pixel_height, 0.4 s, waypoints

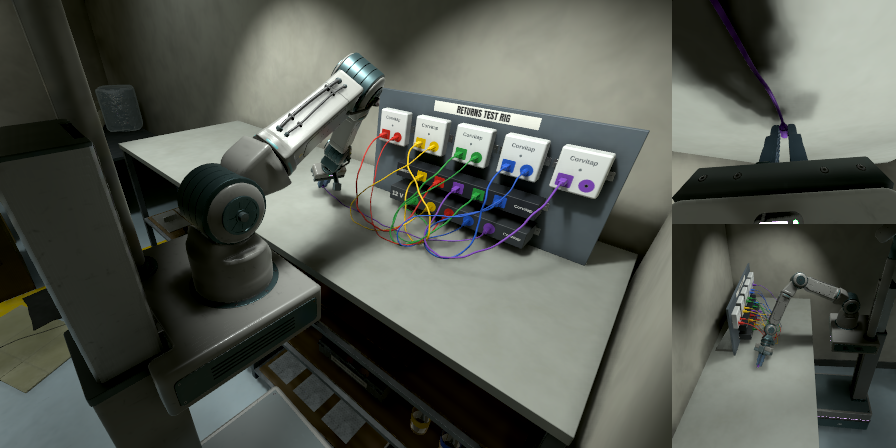R -40 520 1175, -23 77 59, -93 1 -37, 11. Base. Camera 551, 1 51 86, 100 -2 0

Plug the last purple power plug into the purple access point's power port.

R318192062500500500489 B500500500
